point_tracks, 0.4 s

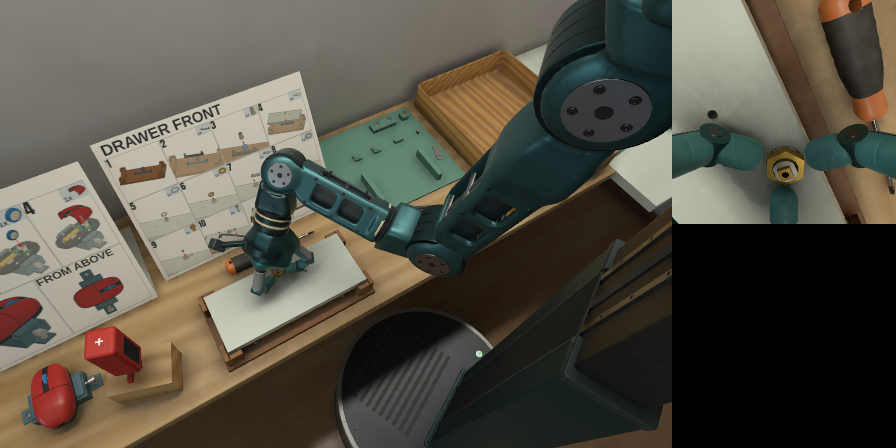R -116 93 848, -3 53 85, 41 -77 49, 31, tips 0 -24 137, 21 12 136, -20 12 136. Base. Camera 831, 3 -53 -85
0: (269.6, 240.1, 0.746)
1: (269.3, 281.5, 0.836)
2: (281.7, 260.0, 0.861)
3: (0.000, -0.024, 0.137)
4: (0.021, 0.012, 0.136)
5: (-0.020, 0.012, 0.136)
base: (0.000, 0.000, 0.000)

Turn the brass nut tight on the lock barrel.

0: (268.9, 240.6, 0.748)
1: (273.3, 283.0, 0.836)
2: (277.4, 259.6, 0.863)
3: (0.000, -0.024, 0.136)
4: (0.020, 0.012, 0.137)
5: (-0.021, 0.012, 0.137)
base: (0.000, 0.000, -0.001)
